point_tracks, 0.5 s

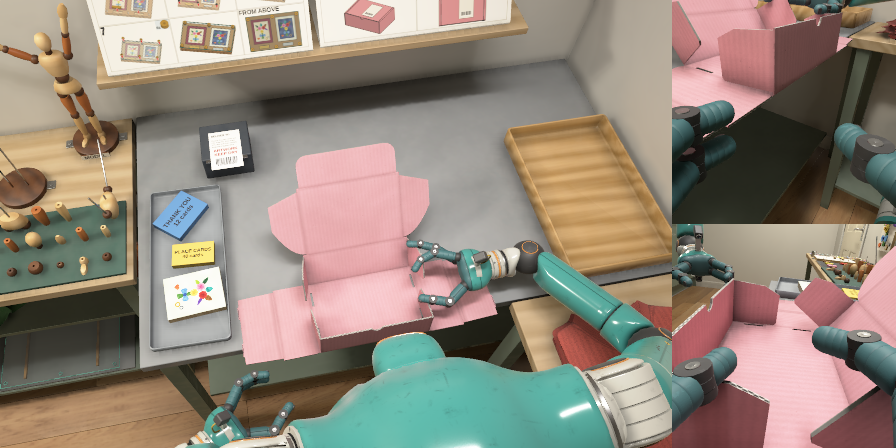R 178 119 1192, -98 21 -6, -21 -91 36, 76, tips 0 -37 145, 12 25 146, -12 87 138. L -121 332 1113, 74 -49 47, 67 64 -39, 59, tips 0 39 145, 12 -37 147, -12 -37 147. Base. Camera 1944, 1 -52 -85
0: (474.8, 267.6, 1.199)
1: (425.9, 301.6, 1.175)
2: (413.7, 258.3, 1.209)
3: (0.000, -0.037, 0.145)
4: (0.012, 0.025, 0.146)
5: (-0.012, 0.087, 0.138)
10: (222.4, 432.7, 1.057)
11: (286.1, 407.8, 1.098)
12: (260.8, 377.3, 1.129)
13: (0.000, 0.039, 0.145)
14: (0.012, -0.037, 0.147)
15: (-0.012, -0.037, 0.147)
base: (0.000, 0.000, 0.000)

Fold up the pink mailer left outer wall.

0: (474.4, 269.8, 1.204)
1: (425.0, 300.6, 1.183)
2: (414.5, 263.8, 1.213)
3: (0.000, -0.032, 0.144)
4: (0.012, 0.010, 0.141)
5: (-0.014, 0.085, 0.141)
10: (222.4, 432.3, 1.057)
11: (286.2, 407.6, 1.098)
12: (260.9, 377.0, 1.129)
14: (0.012, -0.038, 0.147)
15: (-0.012, -0.038, 0.147)
